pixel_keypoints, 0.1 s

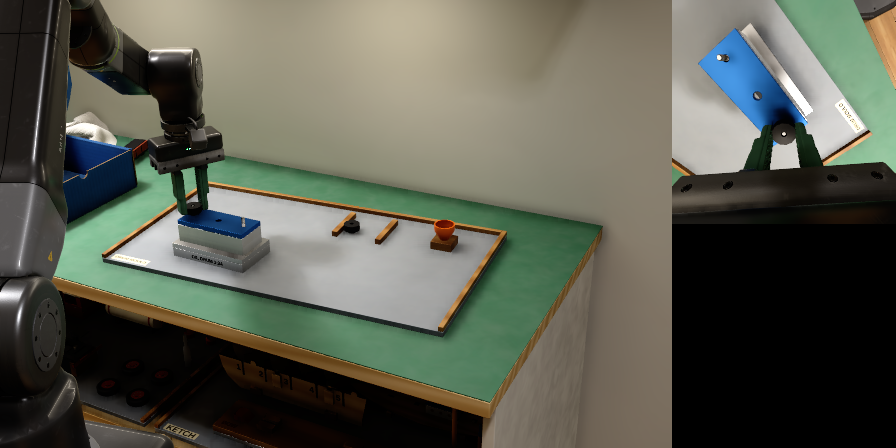R -237 -33 1503, 4 89 45, -88 24 -42, 25. Camera 720, -4 -89 -44

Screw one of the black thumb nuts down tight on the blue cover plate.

R349368500376467496339472504
